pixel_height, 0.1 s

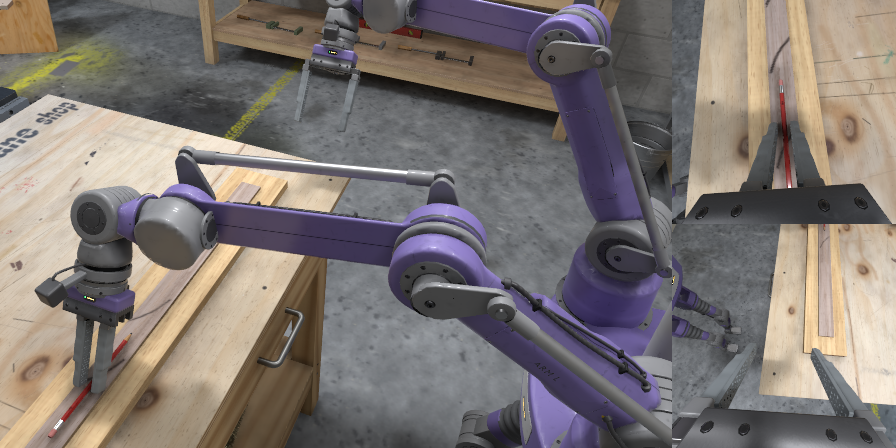R 1 544 914, -18 83 -52, -95 0 33, 80. L -302 667 406, -16 87 -47, -94 0 33, 18. Camera 708, 4 66 75, 100 -6 0

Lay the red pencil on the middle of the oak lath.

L089379042500500500505
